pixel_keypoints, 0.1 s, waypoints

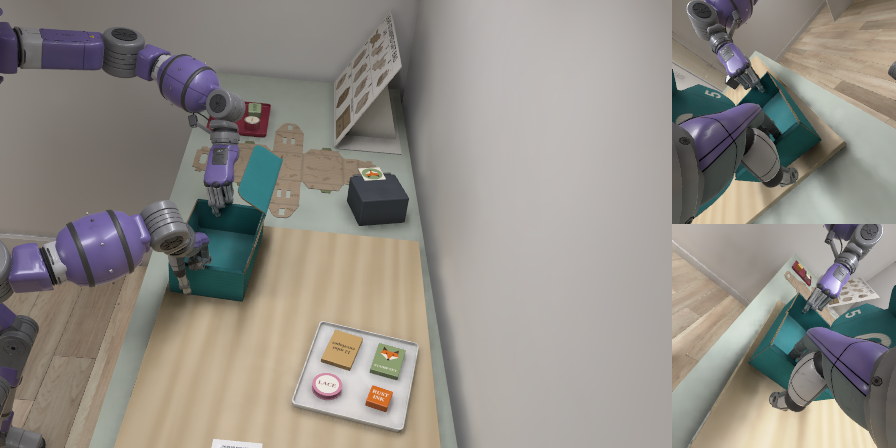R -286 109 1456, 5 84 54, 12 -55 83, 28, tips 15 19 124, 15 78 126, 7 44 73, -10 41 65. L -259 -43 1668, 6 80 59, 12 -60 79, 26, tips 15 -19 124, 16 -75 125, 6 -45 81, -10 -41 66. Base. Camera 1038, 10 -81 -58

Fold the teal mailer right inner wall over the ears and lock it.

R344514492352599494356579491t500500500i500495500m500500502r500500501 L372408496383465498377485494t500499500i500501500m500498502r500500500 B500501500
